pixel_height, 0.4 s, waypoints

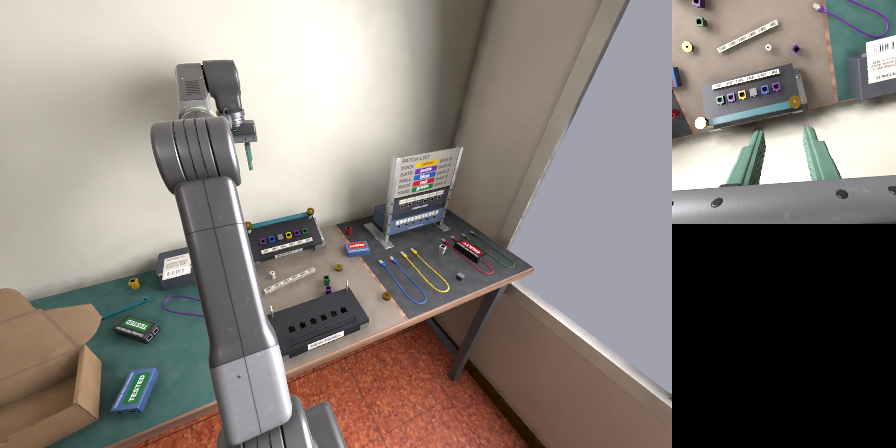R -270 306 727, 0 100 -1, -96 0 -27, 37. Base. Camera 665, 0 57 82, 100 0 0

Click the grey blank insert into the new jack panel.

R250181335501565500500 B500500500
